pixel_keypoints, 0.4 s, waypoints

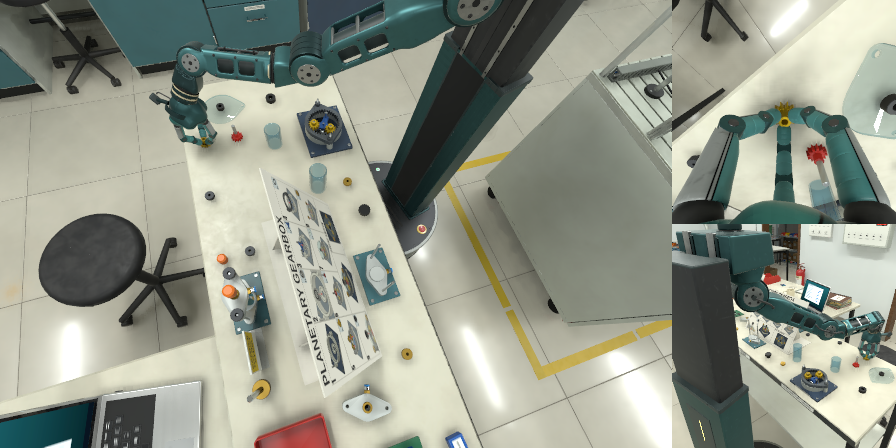R -392 -252 891, -6 37 93, 75 -59 29, 12, tips 0 -13 152, 13 7 153, -12 7 153. Base. Camera 787, 6 -37 -93

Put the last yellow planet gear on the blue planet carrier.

R349319480362367484369362481t500509495i488493492m513492492 B500500500
